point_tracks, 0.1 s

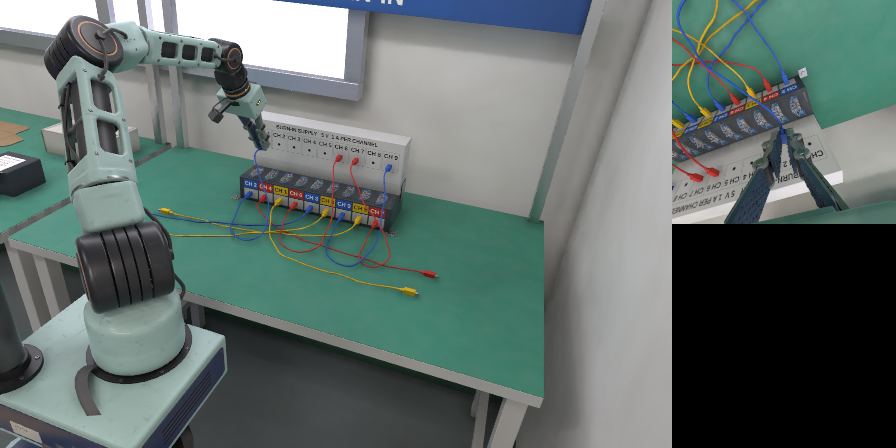R -198 -219 1325, 18 54 83, -88 -28 37, 11. Base. Camera 674, 6 -86 -50
0: (245.4, 107.7, 1.226)
1: (265.0, 141.8, 1.319)
2: (255.4, 139.3, 1.331)
base: (0.000, 0.000, 0.000)

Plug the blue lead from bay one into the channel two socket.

0: (252.8, 109.5, 1.245)
1: (268.2, 142.1, 1.343)
2: (261.6, 140.6, 1.349)
